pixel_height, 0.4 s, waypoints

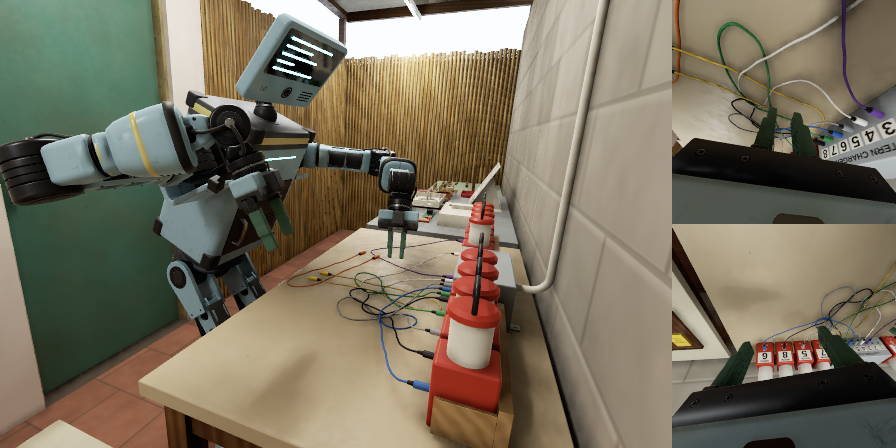R -99 184 624, 41 91 -6, 14 0 99, 90. L 178 320 936, -8 91 -41, 98 0 -20, 21. Base. Camera 413, 1 25 97, 100 -3 0

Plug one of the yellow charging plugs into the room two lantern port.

R278234229 L377251094501562500500 B500500500
